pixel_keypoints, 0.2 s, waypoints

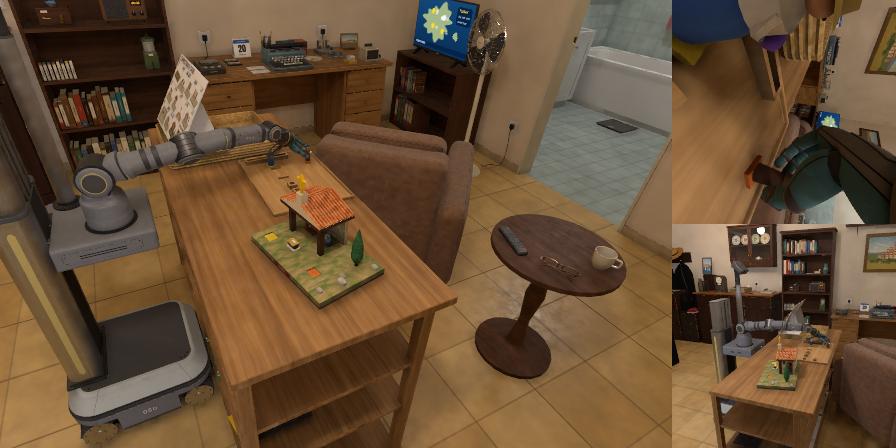R -117 -278 1615, 70 55 45, -6 -58 81, 24, tips 13 22 105, 18 58 105, 3 58 105. Base. Camera 752, 4 -82 -58

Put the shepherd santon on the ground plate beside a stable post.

R447365500470397503470392497t500505500i500495500m500495500
